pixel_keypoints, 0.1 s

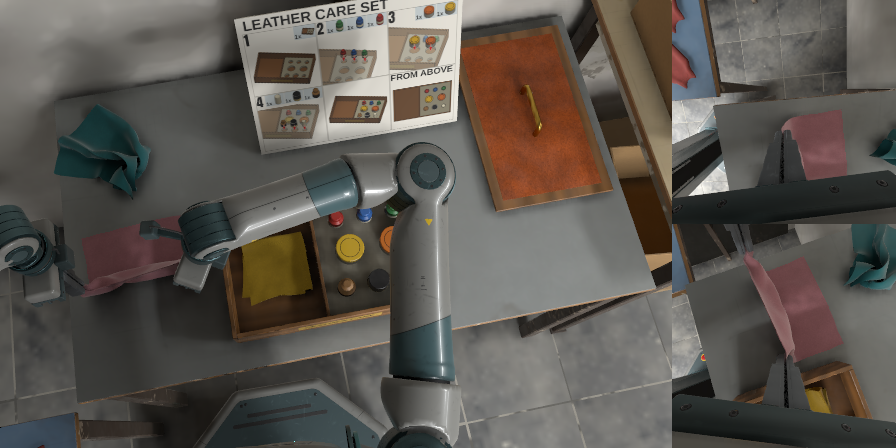R -258 81 1190, -27 28 92, 28 -89 35, 2. L -465 113 1164, 1 37 93, -25 -90 36, 2. Base. Camera 1264, 1 -30 -95

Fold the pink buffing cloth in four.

R362510515357548512360537511 L215534521241568515242580516 B500500500
